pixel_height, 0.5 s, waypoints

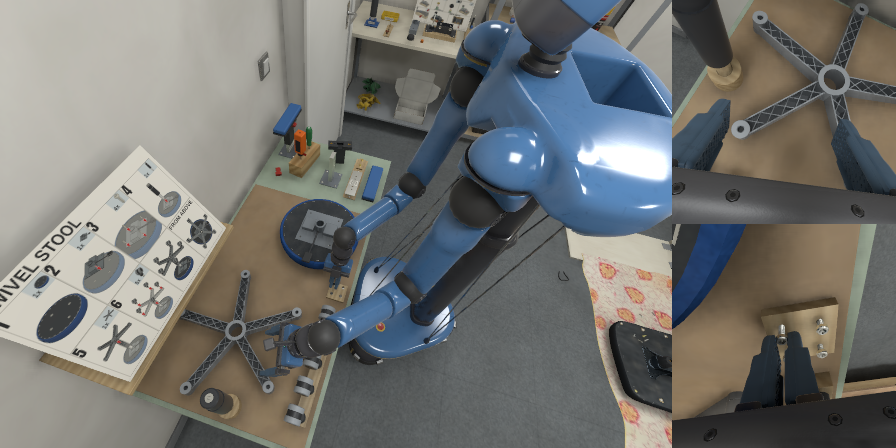R 68 1082 479, -9 94 -33, 96 0 -27, 9. L -120 905 195, -64 76 0, 1 0 100, 94. Base. Camera 1129, 6 82 57, 100 -7 0

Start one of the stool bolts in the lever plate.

R315247139503562495491 L268351225 B500500500
